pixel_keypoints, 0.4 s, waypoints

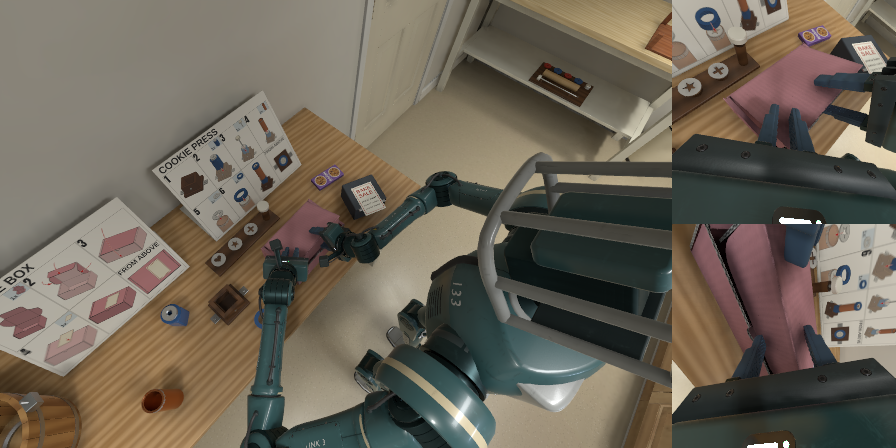R -51 42 973, -60 -9 80, -51 -72 -47, 54. L -126 80 915, 2 -36 93, 100 6 1, 16. Base. Camera 1002, 5 -45 -89

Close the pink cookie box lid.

R511528483492532482480509486 L448573500461542500449541500 B500500500
